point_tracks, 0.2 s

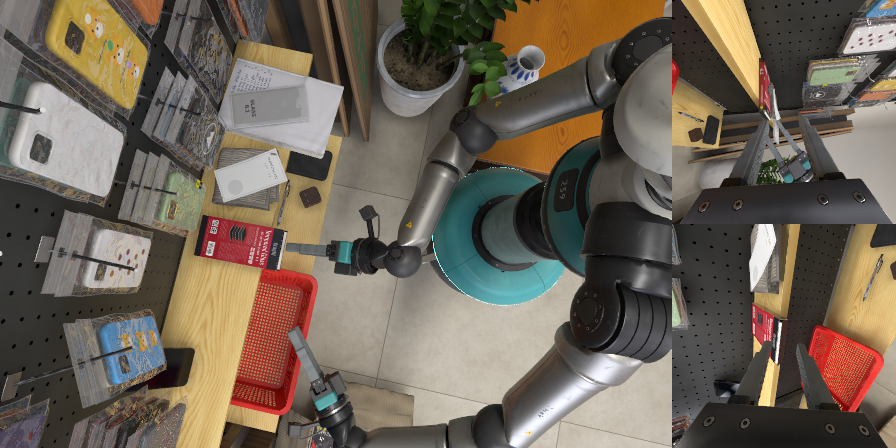R -76 51 978, -86 -5 51, 50 17 85, 37. L -78 212 916, -47 -88 12, -2 -12 -99, 44. Camera 1002, -1 -12 -99
0: (349.0, 252.8, 0.917)
1: (289.8, 246.2, 0.954)
2: (305.5, 249.8, 1.003)
10: (323.6, 391.4, 0.902)
11: (292.7, 335.8, 0.885)
12: (296.0, 332.2, 0.948)

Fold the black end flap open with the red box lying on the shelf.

0: (343.8, 255.7, 0.918)
1: (285.9, 246.7, 0.959)
2: (302.2, 250.8, 1.007)
